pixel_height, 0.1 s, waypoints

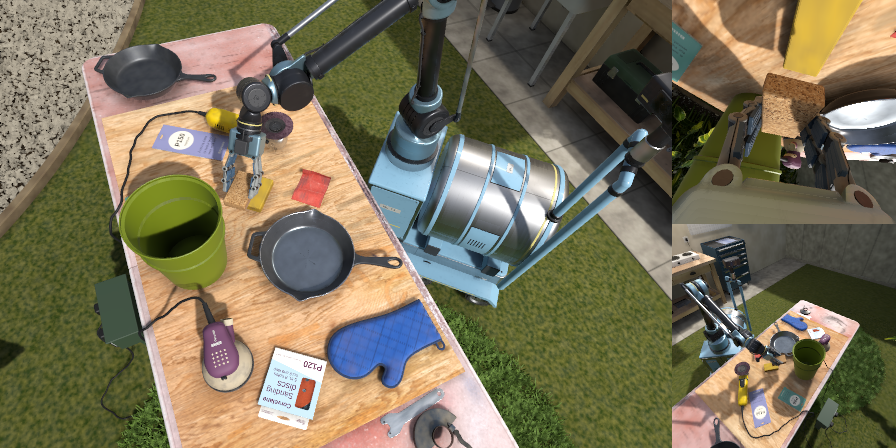R -188 944 639, -16 81 -57, 96 0 -26, 61. Camera 1082, 7 87 49, 100 -8 0

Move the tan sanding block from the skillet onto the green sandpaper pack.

R204174134501538501489
